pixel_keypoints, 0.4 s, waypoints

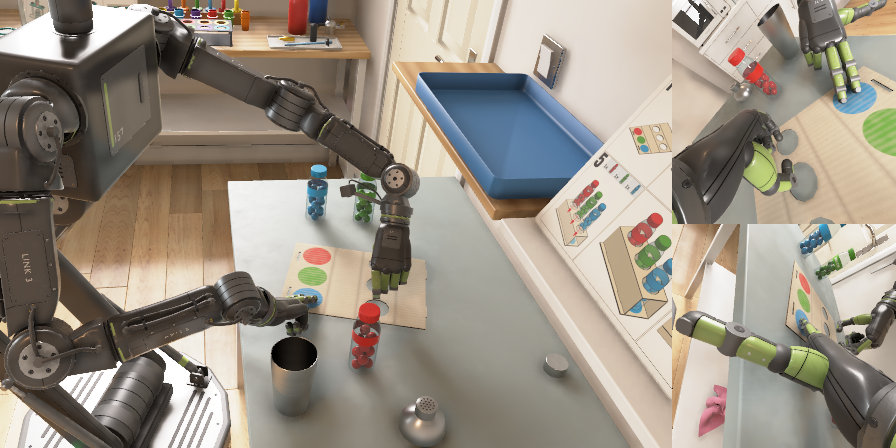R -92 230 1182, 20 86 47, 39 -51 77, 96, tips 123 4 33, 28 151 85, 4 160 93, -10 38 59, -28 36 54. L 83 131 1262, -8 82 57, 12 -56 82, 18, tips 17 -24 107, 17 -70 108, 6 -43 74, -10 -40 66, -21 -39 60. Base. Camera 1610, 9 -82 -57

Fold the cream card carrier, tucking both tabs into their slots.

R435610512433719502461665507t500500500i503490513m500489514r500500500l500500500 L549537520542599516540614520t500499499i500500500m500500500r500500500l500500501 B500500500
